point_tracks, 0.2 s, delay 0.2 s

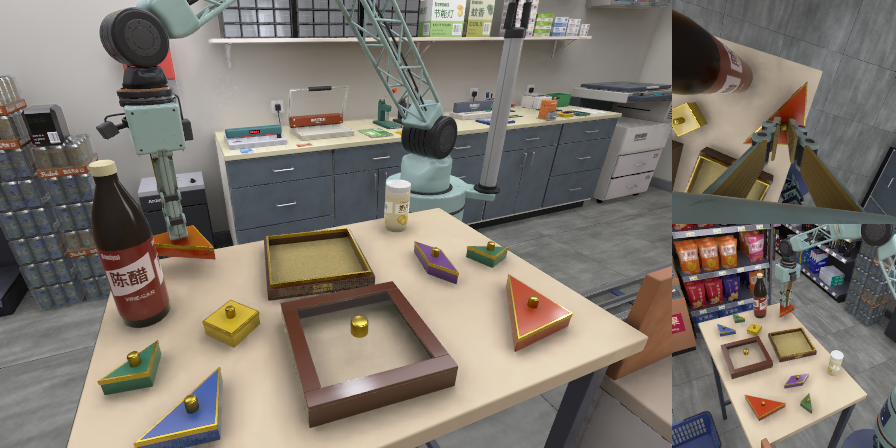R -324 4 738, 1 90 44, -50 -37 78, 14. Base. Camera 425, -1 -90 -44
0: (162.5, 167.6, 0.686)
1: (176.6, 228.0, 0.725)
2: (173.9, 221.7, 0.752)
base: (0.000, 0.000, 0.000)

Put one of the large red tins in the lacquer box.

0: (206.9, 156.6, 0.658)
1: (219.4, 218.3, 0.704)
2: (215.7, 214.8, 0.718)
